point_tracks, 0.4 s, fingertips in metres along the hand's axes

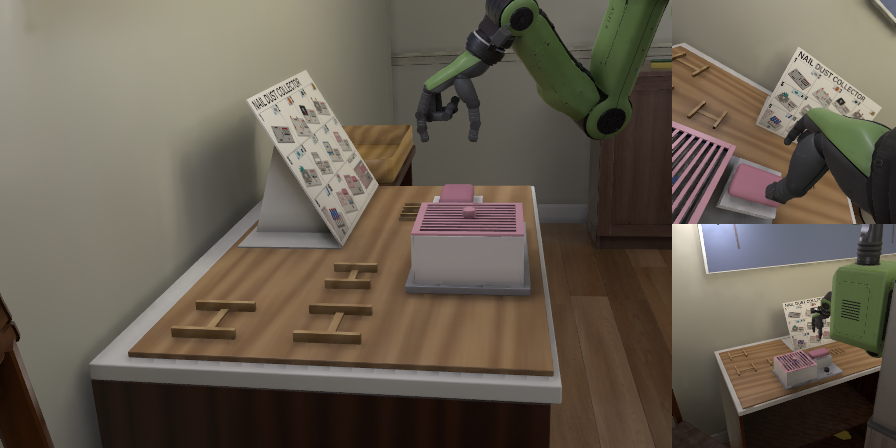R 188 -150 1307, 7 96 28, -93 -4 38, 45, tips 15 6 125, 15 87 126, 7 44 74, -10 40 66. Base. Camera 1238, -6 -95 -30
0: (444.9, 60.1, 1.273)
1: (466.4, 133.0, 1.295)
2: (428.5, 133.2, 1.319)
3 thumb: (0.015, 0.006, 0.125)
4 index: (0.015, 0.087, 0.126)
5 middle: (0.007, 0.044, 0.074)
6 ring: (-0.010, 0.040, 0.066)
base: (0.000, 0.000, 0.000)

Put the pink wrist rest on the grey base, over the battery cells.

0: (437.5, 48.5, 1.263)
1: (456.3, 123.2, 1.283)
2: (418.2, 122.2, 1.306)
3 thumb: (0.015, 0.007, 0.125)
4 index: (0.015, 0.088, 0.126)
